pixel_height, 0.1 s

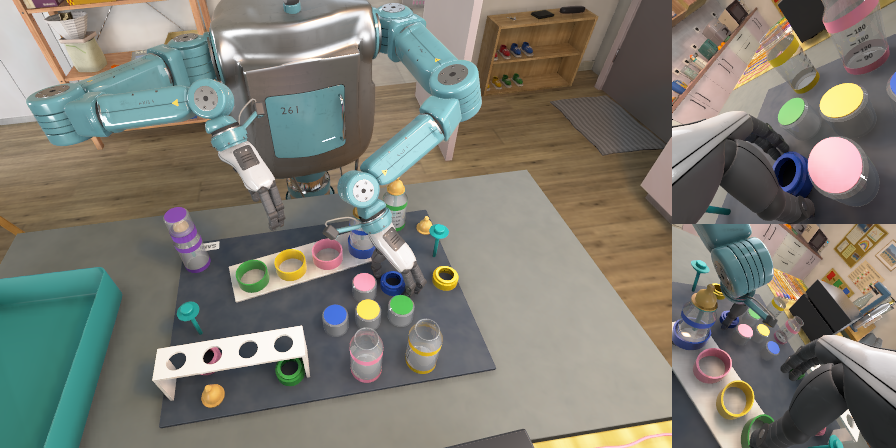R -165 552 578, 0 100 0, 57 0 -82, 77, tips 15 1 125, 21 93 125, 4 93 125. L 87 710 506, 0 100 0, -77 0 64, 63, tips 15 -7 124, 21 -85 126, 4 -86 126. Base. Camera 734, -3 72 69, 100 5 0

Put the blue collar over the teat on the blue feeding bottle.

R265207182500500500499t500500500i500500500m500500500 L392281024500500500495t500497500i500503500m500504500
